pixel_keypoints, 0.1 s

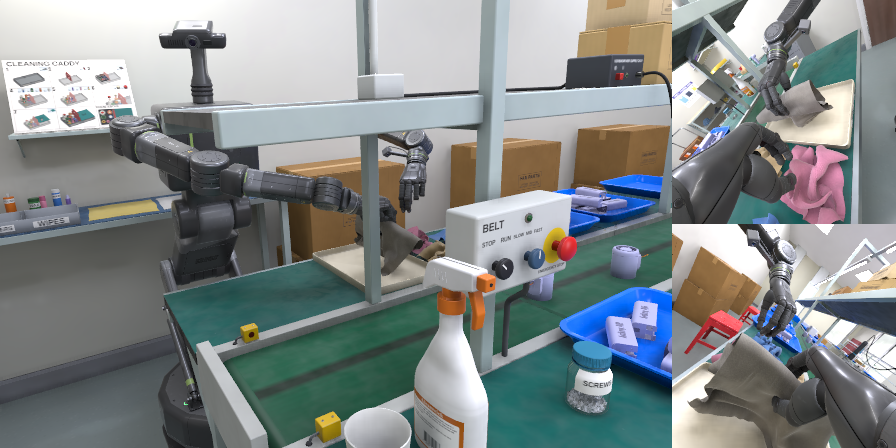R 132 12 1277, 41 77 48, 77 -58 27, 14, tips 16 33 123, 24 61 125, 6 61 125, -10 43 56, -22 42 51. L 217 -50 1407, 0 99 14, 33 -13 94, 18, tips 15 -30 124, 24 -63 125, 7 -64 125, -10 -40 66, -21 -39 59. Base. Camera 461, -5 -96 -27

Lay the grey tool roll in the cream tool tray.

R526456495540510497546505494t501511497i499494498m499494497r500500500l500500500 L571415500t500500500i500500499m500499500r500500500l500499500 B500500500
